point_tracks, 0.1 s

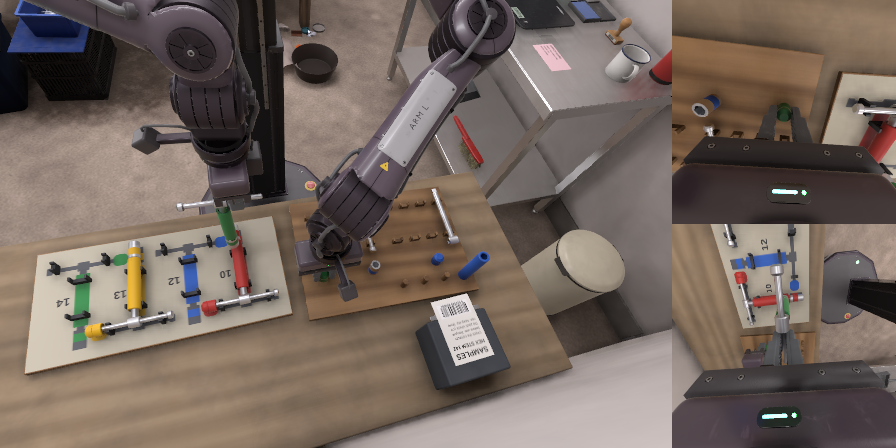R -155 -38 580, -11 47 87, -23 -87 44, 7. L -24 97 730, -11 47 87, -97 15 -20, 20. Base. Camera 1522, 11 -48 -87
0: (223.4, 148.4, 0.475)
1: (236.3, 205.5, 0.574)
2: (234.4, 191.2, 0.586)
10: (328.4, 247.2, 0.625)
11: (313.0, 274.5, 0.726)
12: (332.7, 270.9, 0.734)
base: (0.000, 0.000, 0.000)

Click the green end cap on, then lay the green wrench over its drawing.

0: (223.4, 147.9, 0.474)
1: (236.0, 203.4, 0.575)
2: (234.5, 192.6, 0.583)
10: (331.4, 239.9, 0.606)
11: (318.1, 268.3, 0.708)
12: (328.3, 266.6, 0.712)
